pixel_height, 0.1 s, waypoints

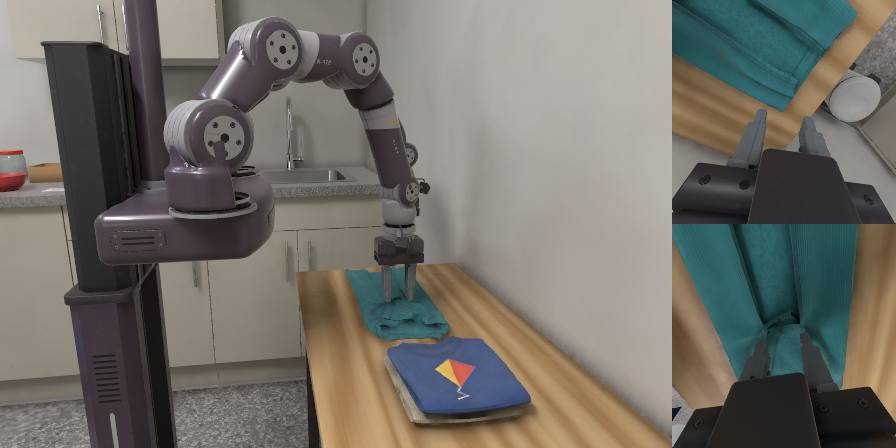R 127 381 946, 1 100 0, 99 -1 13, 38. L 162 333 1190, 0 100 -1, -46 0 89, 40. Base. Camera 421, 0 23 97, 100 1 0

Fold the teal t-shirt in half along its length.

R392281060500520500500 L399242084500499500500
